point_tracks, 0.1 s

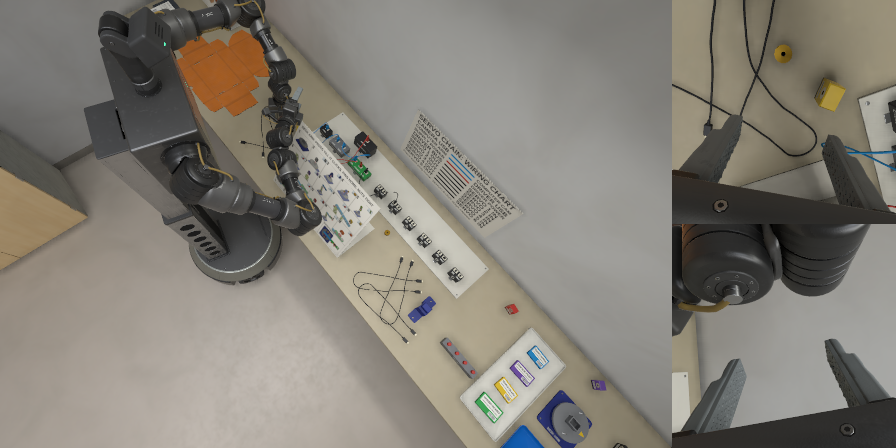R -143 -483 1337, 28 -85 45, 17 -42 -89, 72. L -237 -477 1577, -6 32 95, 100 -5 8, 72. Base. Camera 2284, 6 -32 -94
0: (287.0, 119.7, 1.283)
1: (297.0, 105.9, 1.378)
2: (298.7, 88.3, 1.296)
10: (280.6, 100.5, 1.464)
11: (293.1, 117.5, 1.581)
12: (272.5, 118.1, 1.573)
base: (0.000, 0.000, 0.000)

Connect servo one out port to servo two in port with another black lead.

0: (287.3, 119.9, 1.283)
1: (297.3, 106.1, 1.378)
2: (299.0, 88.5, 1.296)
10: (280.7, 100.6, 1.463)
11: (293.2, 117.6, 1.581)
12: (272.6, 118.1, 1.573)
base: (-0.016, 0.000, 0.000)
